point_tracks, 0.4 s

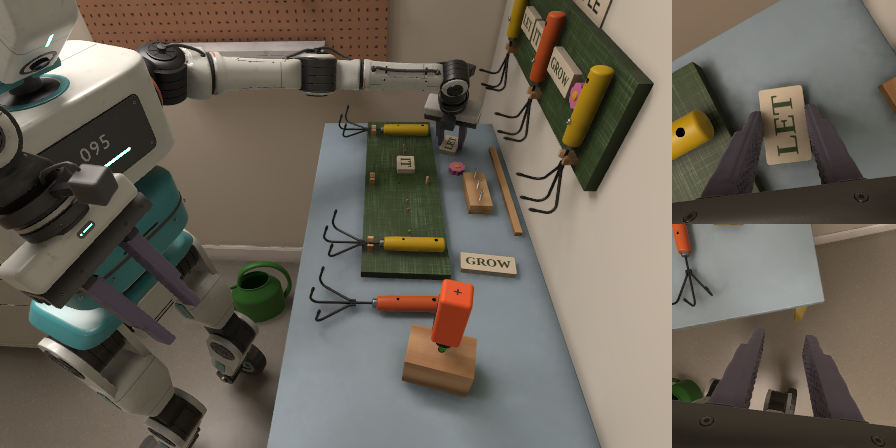R -190 107 482, 38 68 63, -38 74 -56, 40. L 317 -226 1135, 22 36 91, 90 28 -33, 43. Base. Camera 1545, -5 -70 -71
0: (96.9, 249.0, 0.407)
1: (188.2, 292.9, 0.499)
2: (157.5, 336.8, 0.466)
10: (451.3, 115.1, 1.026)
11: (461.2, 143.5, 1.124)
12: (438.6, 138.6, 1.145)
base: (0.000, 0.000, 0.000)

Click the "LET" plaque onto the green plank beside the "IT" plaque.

0: (96.9, 249.0, 0.407)
1: (188.1, 292.9, 0.499)
2: (157.5, 336.8, 0.466)
10: (451.8, 111.9, 1.020)
11: (459.9, 140.4, 1.120)
12: (441.0, 136.3, 1.137)
